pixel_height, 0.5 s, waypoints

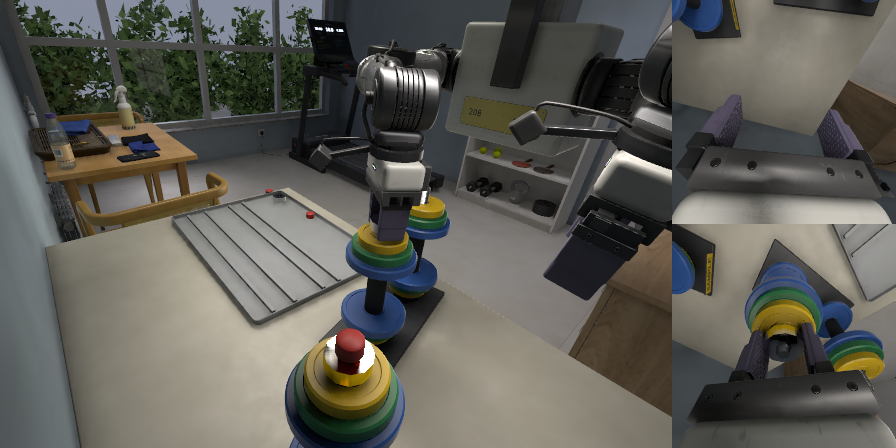R 87 234 440, 0 100 0, -13 0 99, 42. L 251 171 277, -13 99 12, 66 0 75, 94. Base. Camera 479, 3 48 88, 100 -6 0

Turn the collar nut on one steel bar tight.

R384222244500620500490 L581253308 B500500500
